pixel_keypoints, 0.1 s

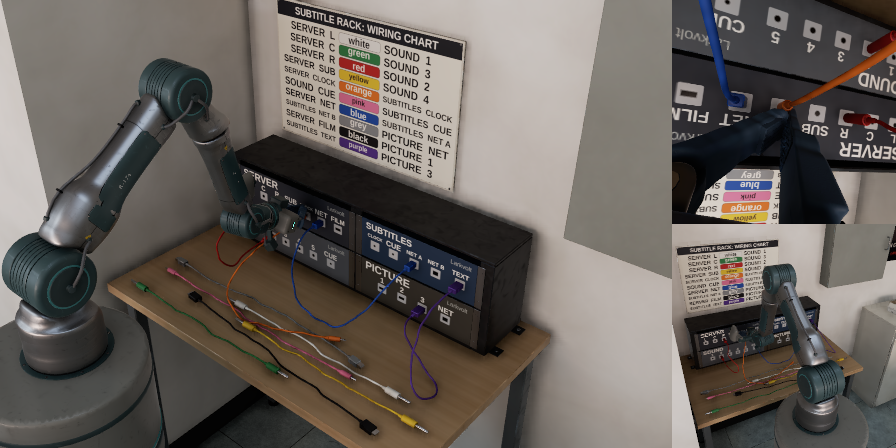R -88 -31 1949, 49 -9 87, -82 -40 42, 0. Base. Camera 1170, -1 -85 -52

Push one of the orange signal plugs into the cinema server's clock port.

R438486501467483501461479501
